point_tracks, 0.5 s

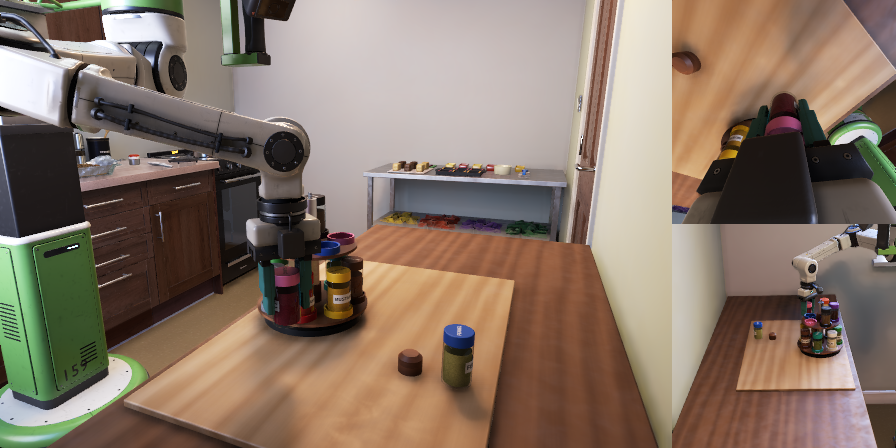R -72 112 656, 1 97 24, -92 11 -38, 41. Base. Camera 386, -1 -97 -24
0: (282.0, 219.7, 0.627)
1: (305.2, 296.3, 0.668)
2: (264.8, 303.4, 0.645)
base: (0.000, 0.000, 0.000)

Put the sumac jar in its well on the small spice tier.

0: (322.6, 157.3, 0.668)
1: (337.2, 232.5, 0.712)
2: (310.3, 238.1, 0.682)
